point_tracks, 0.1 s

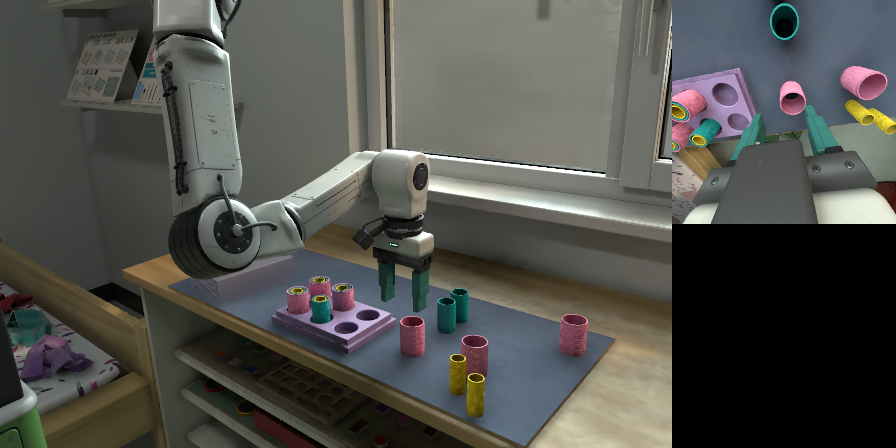R 119 130 998, 4 95 31, 74 18 -65, 58. Base. Camera 549, -5 -95 -31
0: (401.9, 232.6, 0.961)
1: (384.8, 291.5, 1.024)
2: (421.0, 303.1, 0.973)
base: (0.000, 0.000, 0.000)

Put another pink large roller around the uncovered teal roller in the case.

0: (410.0, 237.7, 0.957)
1: (392.8, 296.7, 1.019)
2: (429.6, 308.4, 0.968)
